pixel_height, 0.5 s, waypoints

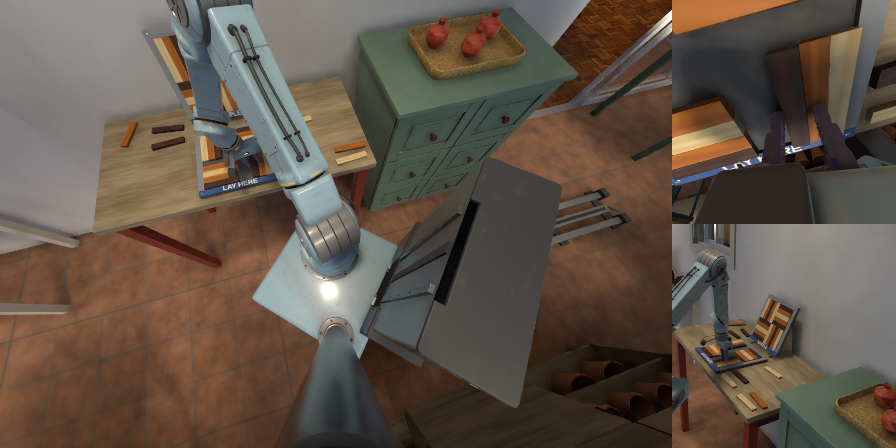R -304 653 486, 16 99 5, 95 -17 28, 30. Camera 685, 0 93 37, 100 0 0

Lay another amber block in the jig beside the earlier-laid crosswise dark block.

R247162035500500499500
